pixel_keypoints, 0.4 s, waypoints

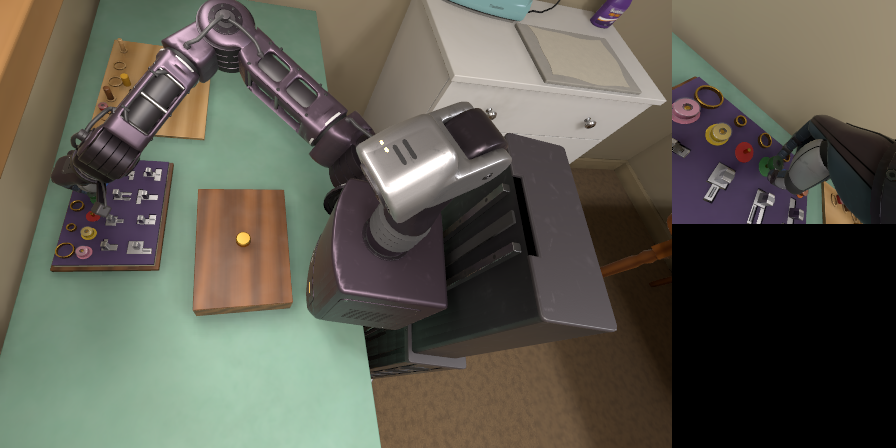R -467 -62 645, -21 28 94, -97 -18 -17, 8, tips 13 23 104, 13 51 105, 5 37 59, -8 35 52, -18 33 47. Base. Camera 1490, 23 -44 -87

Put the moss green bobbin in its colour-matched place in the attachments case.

R223408503262451501250448502t500503500i500497499m500500500r500500500l500500500 B500500500
